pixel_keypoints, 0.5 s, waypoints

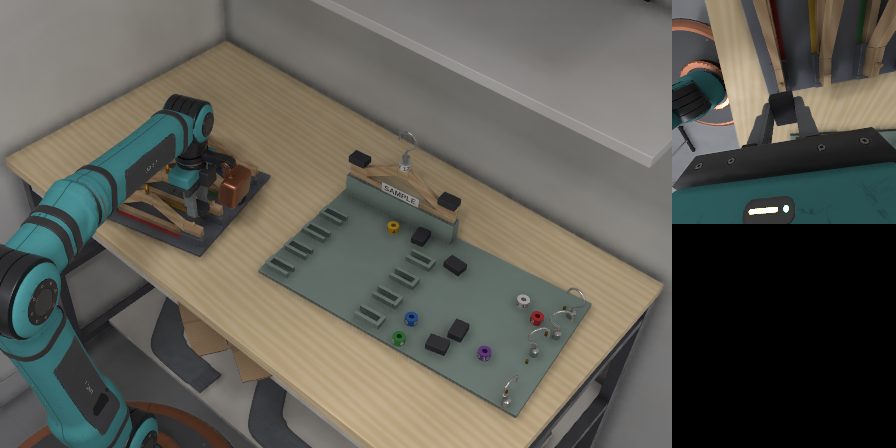R -288 -38 1843, -2 72 69, 43 -62 65, 29. Camera 1376, 3 -72 -69

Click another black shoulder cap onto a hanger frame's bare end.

R350405504353475509359466499
